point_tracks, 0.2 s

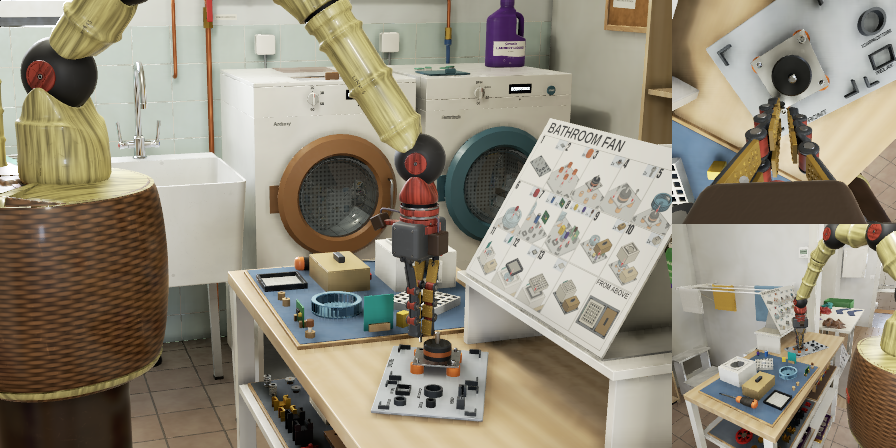R 137 167 1615, 1 97 23, -61 19 -77, 8. Base. Camera 616, 0 -97 -24
0: (418.0, 253.6, 1.587)
1: (421.7, 321.0, 1.626)
2: (412.5, 325.5, 1.605)
base: (0.000, 0.000, 0.000)

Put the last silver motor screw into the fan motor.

0: (416.8, 256.8, 1.590)
1: (421.4, 324.4, 1.627)
2: (412.8, 328.7, 1.607)
